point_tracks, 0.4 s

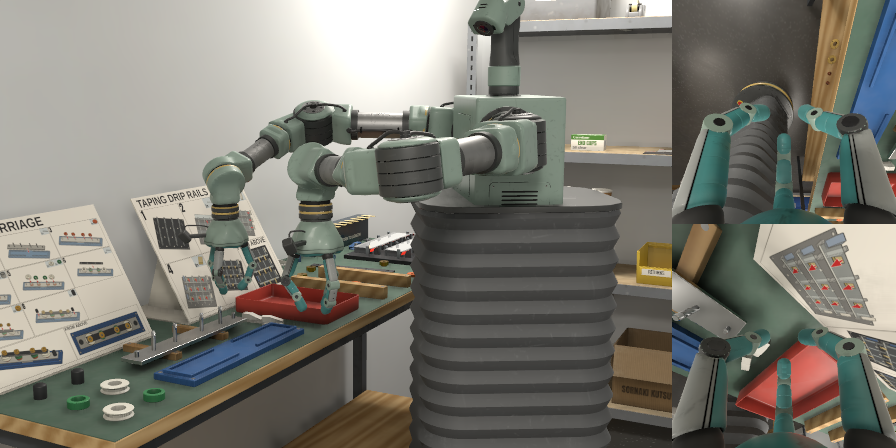R -237 134 1951, 2 98 19, 28 -19 94, 38, tips 0 -27 146, 23 14 146, -23 14 146. L -32 140 1570, 2 99 13, -100 2 -1, 38, tips 0 27 147, 23 -13 146, -23 -13 147. Base. Camera 505, 0 -99 -16
0: (225.1, 230.5, 1.929)
1: (222.2, 287.3, 1.924)
2: (232.5, 280.7, 1.979)
3: (0.000, -0.027, 0.146)
4: (0.023, 0.014, 0.146)
5: (-0.023, 0.014, 0.146)
10: (315.3, 235.0, 1.554)
11: (300.5, 302.5, 1.569)
12: (333.1, 301.8, 1.570)
13: (0.000, 0.027, 0.147)
14: (0.023, -0.013, 0.146)
15: (-0.023, -0.013, 0.147)
base: (0.000, 0.000, 0.000)

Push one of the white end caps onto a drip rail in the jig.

0: (229.1, 227.9, 1.910)
1: (238.9, 284.5, 1.905)
2: (238.5, 277.9, 1.962)
4: (0.024, 0.014, 0.146)
5: (-0.024, 0.014, 0.146)
10: (315.1, 235.1, 1.554)
11: (300.4, 302.6, 1.569)
12: (332.9, 301.9, 1.570)
14: (0.024, -0.013, 0.146)
